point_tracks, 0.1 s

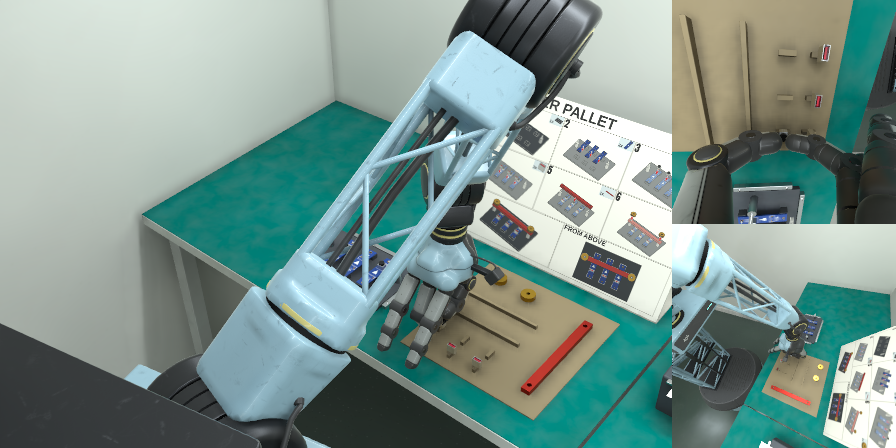R 177 162 1423, 1 83 56, -68 41 -60, 3, tips 0 -15 158, 30 114 166, 0 12 160, -30 111 168. Camera 1022, -6 -79 -61
0: (444.3, 261.9, 1.356)
1: (443.8, 315.7, 1.430)
2: (435.6, 322.3, 1.416)
3: (0.000, -0.015, 0.158)
4: (0.030, 0.114, 0.166)
5: (0.000, 0.012, 0.160)
6: (-0.030, 0.111, 0.168)

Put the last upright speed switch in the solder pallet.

0: (444.3, 261.4, 1.356)
1: (443.3, 315.7, 1.429)
2: (436.1, 321.4, 1.417)
3: (0.000, -0.011, 0.156)
4: (0.030, 0.112, 0.167)
5: (0.000, 0.007, 0.158)
6: (-0.030, 0.105, 0.172)
